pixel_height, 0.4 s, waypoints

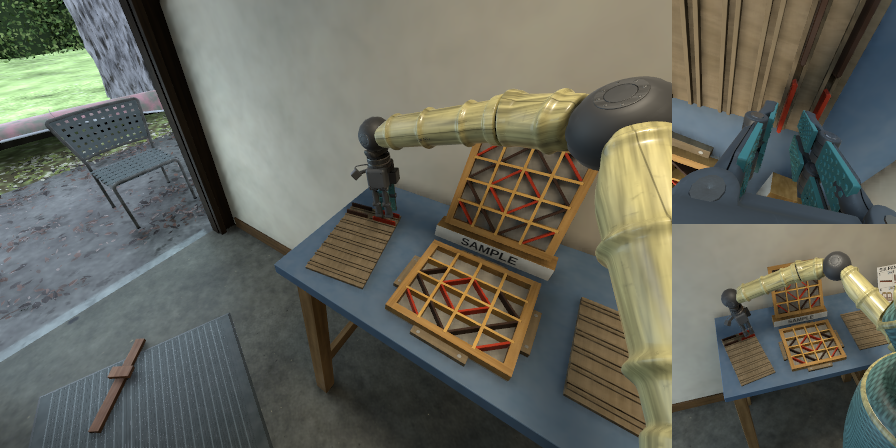R 128 541 715, 18 98 -9, 45 0 89, 26. Base. Camera 608, -3 64 77, 100 4 0

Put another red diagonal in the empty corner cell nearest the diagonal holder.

R385215040 B500500500
